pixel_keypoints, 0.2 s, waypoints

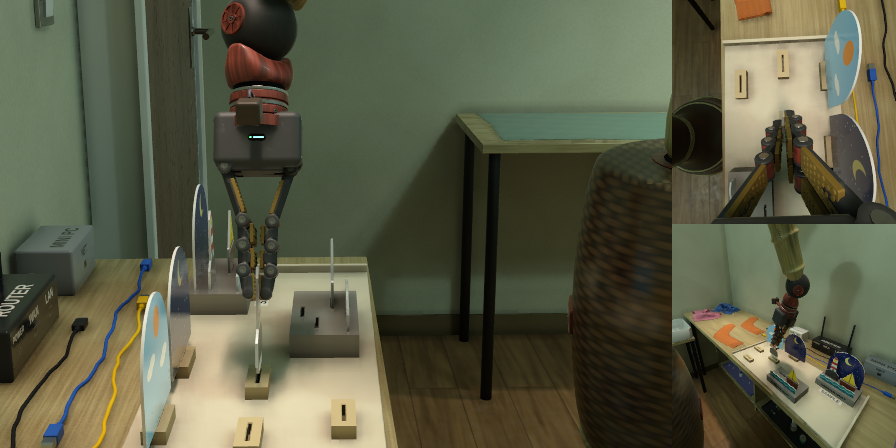R -82 62 1059, 1 99 -13, -100 1 0, 2. Camera 1208, 0 -97 -26

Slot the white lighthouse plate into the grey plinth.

R428386508436551508419552508
